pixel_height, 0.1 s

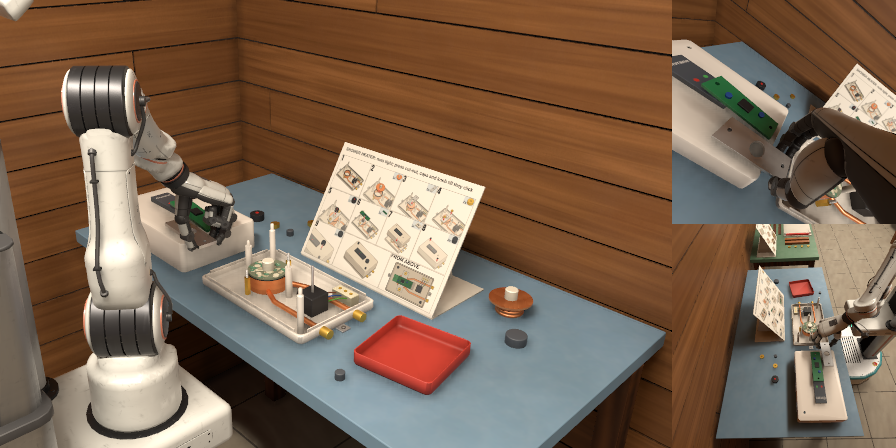R -298 700 1471, -3 100 2, 72 1 69, 43, tips 21 34 176, 34 99 178, 9 99 178, -15 61 80, -31 60 72. Base. Camera 787, 1 41 91, 100 -2 0

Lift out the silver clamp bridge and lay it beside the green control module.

R203237088500500500485t502525494i498488498m499488497r500500500l501500500 B500500500
